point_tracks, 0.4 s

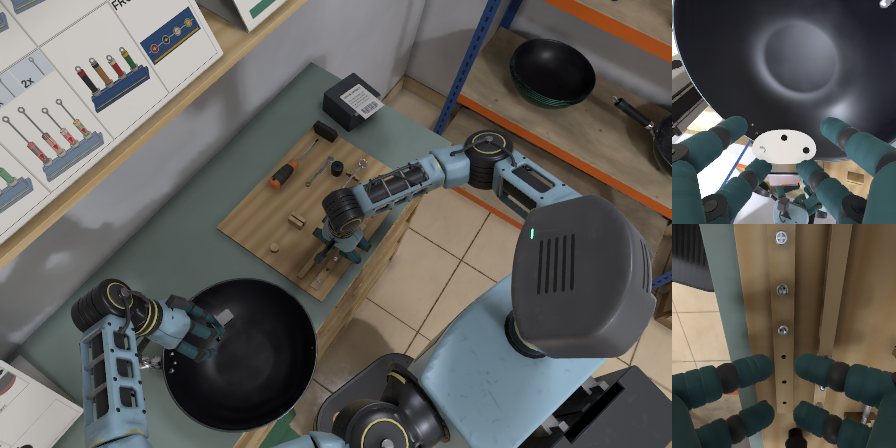R 13 51 1138, 0 35 94, -81 -55 20, 12, tips 19 -14 109, 19 14 110, -19 14 109, -19 -14 109. L -238 201 895, 48 35 81, -64 -49 59, 53, tips 18 34 131, 19 -35 131, -19 -18 134, -19 18 134. Base. Camera 1090, 9 -46 -88
0: (341.4, 227.3, 1.026)
1: (346.2, 248.5, 1.135)
2: (335.1, 240.9, 1.142)
3: (0.019, -0.014, 0.109)
4: (0.019, 0.014, 0.110)
5: (-0.019, 0.014, 0.109)
6: (-0.019, -0.014, 0.109)
10: (155.9, 319.1, 0.798)
11: (197.0, 319.3, 0.916)
12: (215.9, 343.9, 0.873)
13: (0.018, 0.034, 0.131)
14: (0.019, -0.035, 0.131)
15: (-0.019, -0.018, 0.134)
16: (-0.019, 0.018, 0.134)
base: (0.000, 0.000, 0.000)

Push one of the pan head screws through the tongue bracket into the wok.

0: (341.5, 227.2, 1.026)
1: (346.2, 248.4, 1.135)
2: (335.1, 240.8, 1.142)
4: (0.019, 0.015, 0.109)
6: (-0.019, -0.014, 0.110)
10: (226.2, 325.4, 0.818)
11: (253.7, 321.8, 0.939)
12: (264.8, 356.0, 0.903)
13: (0.019, 0.034, 0.131)
14: (0.019, -0.034, 0.131)
15: (-0.019, -0.004, 0.130)
16: (-0.019, 0.004, 0.129)
